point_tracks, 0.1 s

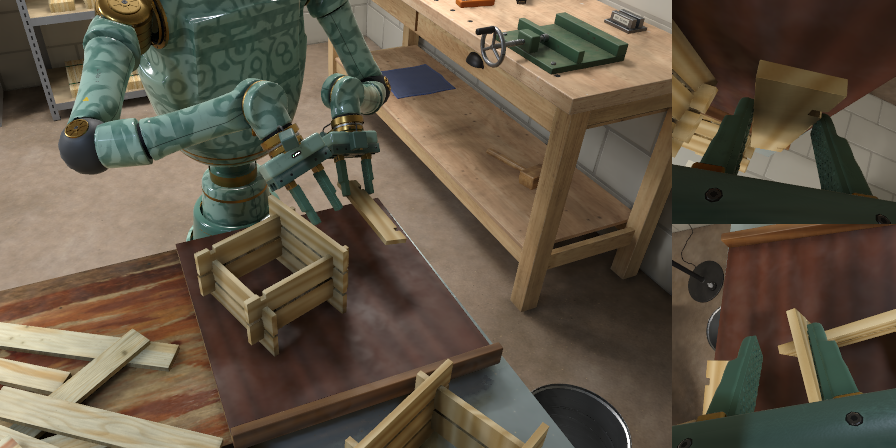R -19 -23 1062, 52 85 14, -78 53 -34, 36. L 45 -72 1309, 15 98 -10, 89 -9 45, 45. Base. Camera 856, 0 -79 -61
0: (286.8, 148.8, 1.045)
1: (336.9, 201.1, 1.071)
2: (310.9, 218.4, 1.052)
10: (348.0, 133.0, 1.320)
11: (370.1, 187.5, 1.323)
12: (343.0, 189.6, 1.294)
base: (0.000, 0.000, 0.000)

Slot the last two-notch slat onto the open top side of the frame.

0: (278.3, 141.5, 1.027)
1: (335.6, 188.3, 1.052)
2: (309.9, 209.2, 1.043)
10: (339.6, 122.0, 1.274)
11: (352.9, 180.7, 1.271)
12: (330.8, 177.9, 1.239)
